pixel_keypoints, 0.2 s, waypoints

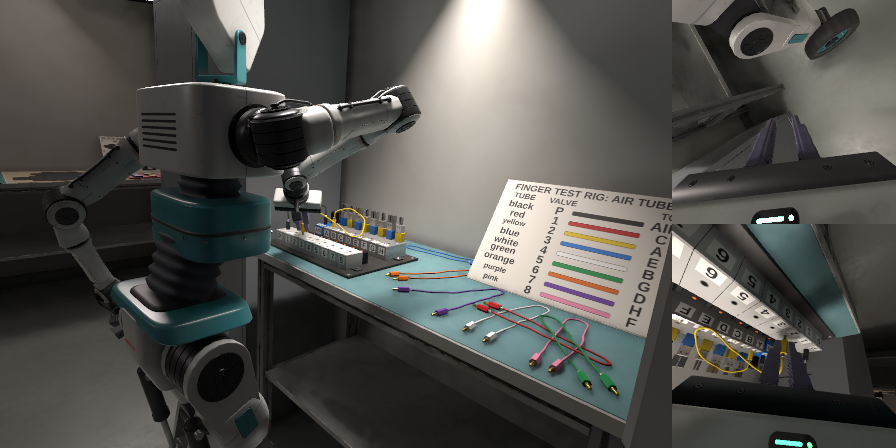R -102 5 1224, 2 49 87, -100 -6 5, 12. L -555 403 1268, 44 81 39, -83 53 -18, 30. Base. Camera 1207, 5 -98 -21

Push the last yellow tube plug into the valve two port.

R462471501469502501463503500 L304646500 B500500500
